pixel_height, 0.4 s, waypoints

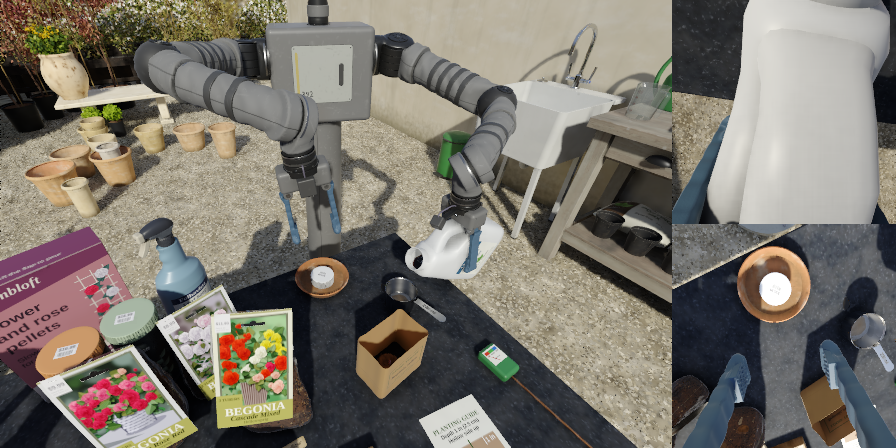R -46 429 563, 13 99 4, 96 -14 23, 74. L 303 556 629, 9 99 5, -47 0 88, 89. Camera 658, 0 59 81, 100 0 0

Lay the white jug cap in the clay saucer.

R315229230 L454252101501500499491
